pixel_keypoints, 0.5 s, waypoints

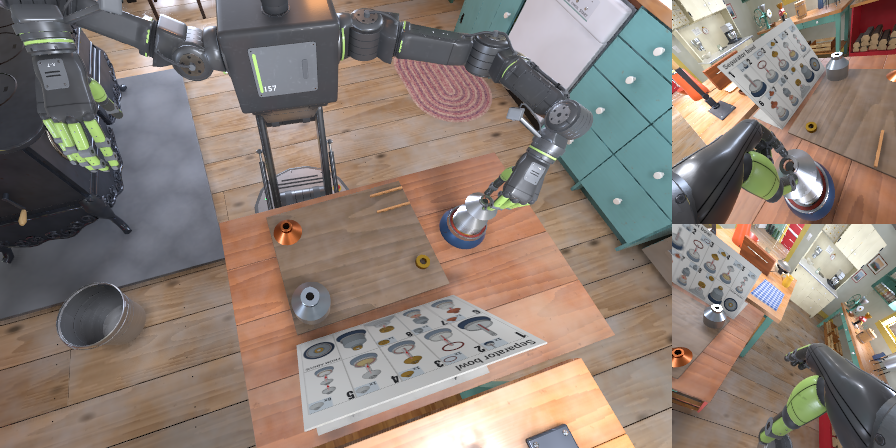R -395 -154 565, -1 44 90, 19 88 -43, 96, tips 15 -12 123, 21 106 124, 4 106 125, -13 107 122, -28 104 102. L 367 -58 770, -27 35 90, 32 -85 43, 16, tips 15 -24 124, 15 -67 126, 7 -44 66, -10 -42 58, -22 -41 53. Base. Camera 827, 1 -44 -90

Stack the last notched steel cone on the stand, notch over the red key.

R227284500 L680443555644470543642481552t501495499i501506499m500500500r500500500l500500500 B500500500
